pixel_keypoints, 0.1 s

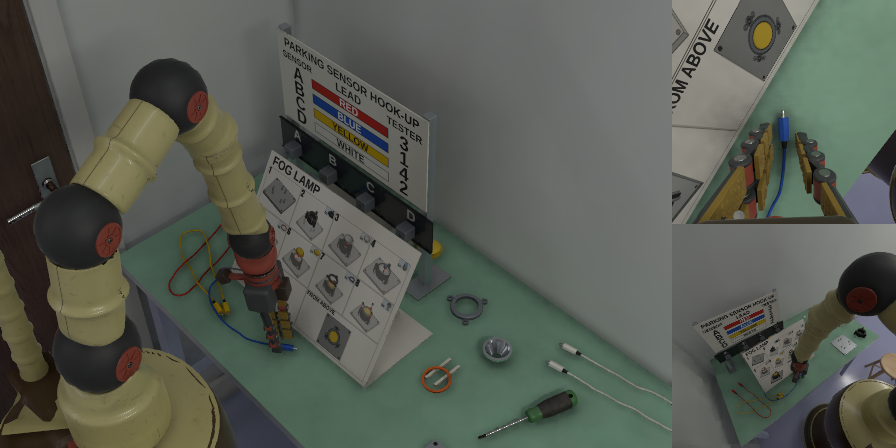R -114 225 1888, 14 73 67, -23 68 -70, 26. Camera 1496, -4 -72 -69

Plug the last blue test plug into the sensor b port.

R431612504445659504439685504
